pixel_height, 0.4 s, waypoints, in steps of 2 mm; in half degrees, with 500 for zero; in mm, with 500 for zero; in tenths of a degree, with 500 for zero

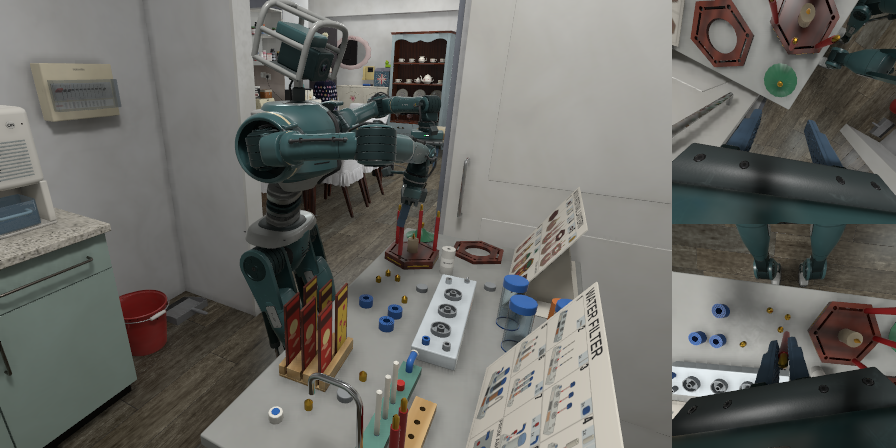R 201 426 1097, -21 98 3, 14 0 99, 13. L 325 323 1414, 0 100 0, -98 0 21, 60. Base. Camera 1436, 0 37 93, 100 -1 0

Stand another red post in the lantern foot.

R392210501500531499487 L423163556 B500500500
